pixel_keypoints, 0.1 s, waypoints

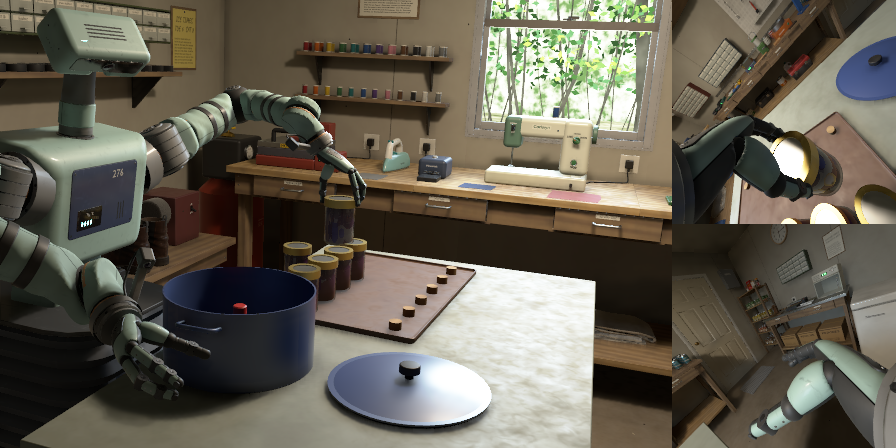R -174 171 840, 91 41 -7, -17 21 -96, 81, tips 13 -10 103, 20 86 105, 5 88 105. L 8 -55 1589, -4 97 23, -98 -8 18, 66, tips 13 -3 105, 20 -82 106, 5 -81 105. Base. Camera 571, 5 -97 -23

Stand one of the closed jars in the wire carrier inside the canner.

R262651499367689500336742500t500499500i500502500m500500500 L495381461478462464508467457t502465494i499513502m500520498 B500500500
